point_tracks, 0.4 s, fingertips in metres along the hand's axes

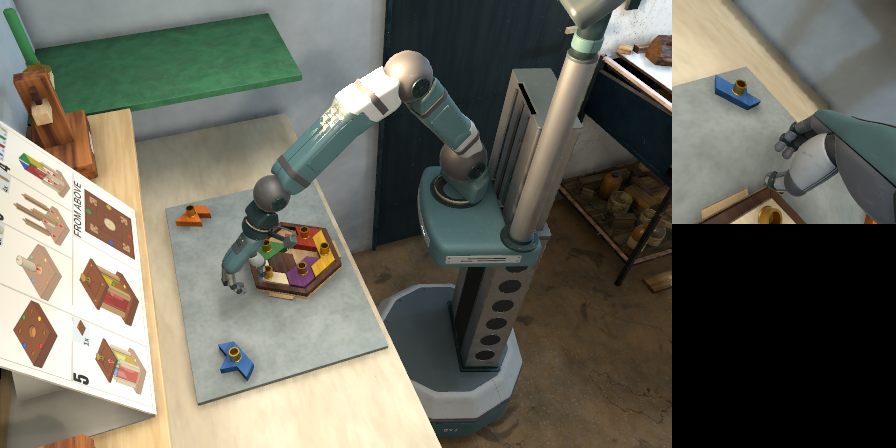R -193 131 1224, 15 66 74, -89 42 -18, 30, tips 15 24 125, 24 69 125, 6 69 125. Base. Camera 1058, -1 -69 -72
0: (234.0, 248.0, 1.136)
1: (259.7, 276.3, 1.229)
2: (239.2, 286.0, 1.220)
3 thumb: (0.015, 0.024, 0.125)
4 index: (0.024, 0.069, 0.125)
5 middle: (0.006, 0.069, 0.125)
base: (0.000, 0.000, 0.000)

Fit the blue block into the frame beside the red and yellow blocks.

0: (214.4, 299.9, 1.048)
1: (246.4, 318.5, 1.149)
2: (226.8, 333.5, 1.138)
4 index: (0.024, 0.070, 0.125)
5 middle: (0.006, 0.070, 0.126)
